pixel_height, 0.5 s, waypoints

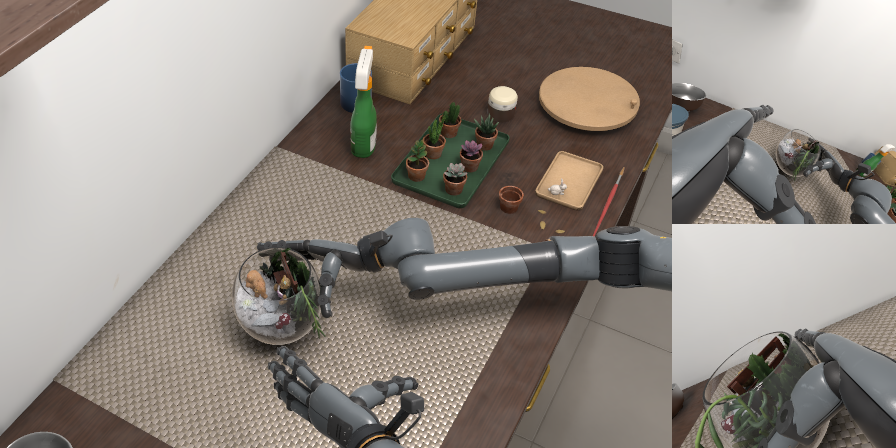R -98 1119 932, -67 43 -60, -67 -1 74, 96, tips 17 -35 108, 33 142 98, 6 152 103, -22 144 97. L 4 962 655, 25 42 87, 96 1 -28, 96, tips 23 34 111, 33 -141 99, 6 -153 101, -22 -142 99. Camera 1206, -1 72 70, 100 2 0

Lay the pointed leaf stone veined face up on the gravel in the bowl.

R311270108500501500500t499501501i500502498m500500500r500499501 L351370244t500500500i500499499m500500500r500500500
